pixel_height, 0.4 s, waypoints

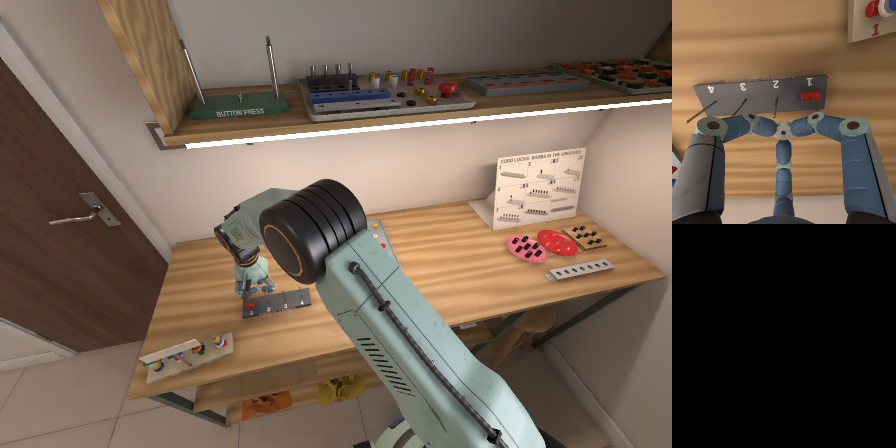R -234 679 397, 0 100 0, -92 0 38, 18, tips 0 -17 132, 14 8 132, -15 8 132. Base. Camera 774, 0 71 71, 100 0 0

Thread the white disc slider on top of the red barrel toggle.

R245293095500490501485t500504498i494497497m505497497 B500500500
